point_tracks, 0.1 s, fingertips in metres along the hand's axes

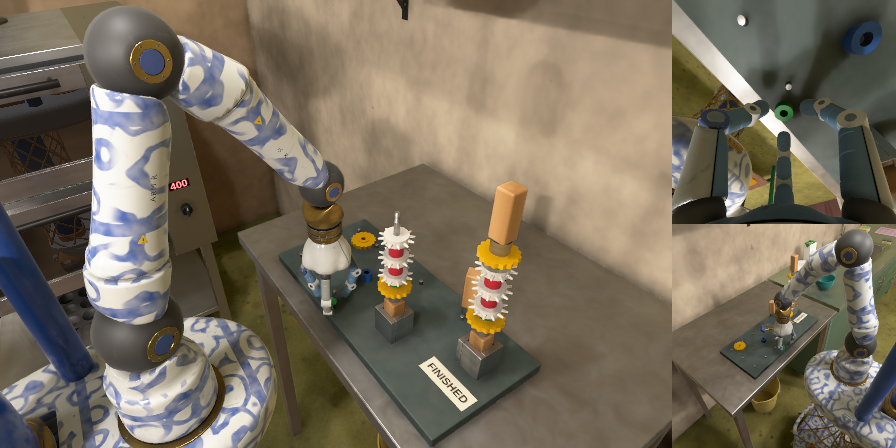R -11 139 858, 5 81 59, 83 29 -47, 42, tips 0 -28 147, 25 15 147, -26 15 146. Base. Camera 661, -5 -81 -58
0: (325.3, 246.7, 0.787)
1: (316.1, 289.4, 0.872)
2: (342.8, 301.3, 0.843)
3 thumb: (0.000, -0.028, 0.147)
4 index: (0.025, 0.015, 0.147)
5 middle: (-0.026, 0.015, 0.146)
base: (0.000, 0.000, 0.000)

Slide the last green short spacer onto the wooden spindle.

0: (325.7, 251.7, 0.793)
1: (318.1, 294.3, 0.877)
2: (341.6, 304.8, 0.851)
3 thumb: (0.000, -0.025, 0.146)
4 index: (0.022, 0.013, 0.146)
5 middle: (-0.023, 0.013, 0.145)
